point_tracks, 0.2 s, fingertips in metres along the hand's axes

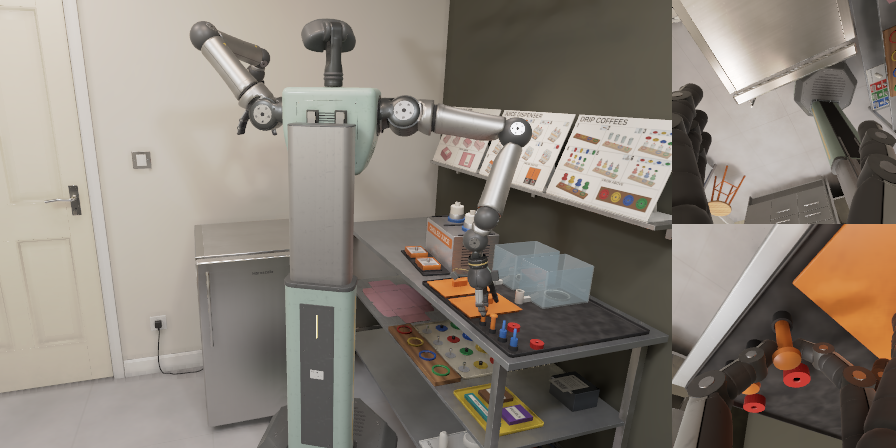R 477 277 1510, 17 97 18, 48 -24 85, 9, tips 0 -13 144, 23 91 139, 0 14 146, -23 87 141. L -333 -393 1984, -1 96 27, 98 6 -19, 126, tips 0 76 145, 23 -74 147, 0 -74 147, -23 -74 147. Base. Camera 728, 1 -96 -27
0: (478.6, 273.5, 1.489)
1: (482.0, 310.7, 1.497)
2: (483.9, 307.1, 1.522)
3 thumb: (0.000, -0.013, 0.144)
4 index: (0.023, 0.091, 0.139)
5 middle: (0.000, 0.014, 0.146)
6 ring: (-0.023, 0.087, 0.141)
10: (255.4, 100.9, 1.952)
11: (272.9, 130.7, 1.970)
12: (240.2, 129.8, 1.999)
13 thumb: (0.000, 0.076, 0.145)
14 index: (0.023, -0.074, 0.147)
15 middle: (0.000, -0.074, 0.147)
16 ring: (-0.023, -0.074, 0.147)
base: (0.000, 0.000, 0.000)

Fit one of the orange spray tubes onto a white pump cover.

0: (478.8, 271.7, 1.487)
1: (482.5, 308.4, 1.500)
2: (483.8, 306.0, 1.517)
3 thumb: (0.000, -0.010, 0.143)
4 index: (0.023, 0.086, 0.141)
5 middle: (0.000, 0.008, 0.144)
6 ring: (-0.023, 0.090, 0.139)
10: (255.4, 101.0, 1.952)
11: (272.9, 130.7, 1.970)
12: (240.2, 129.8, 1.999)
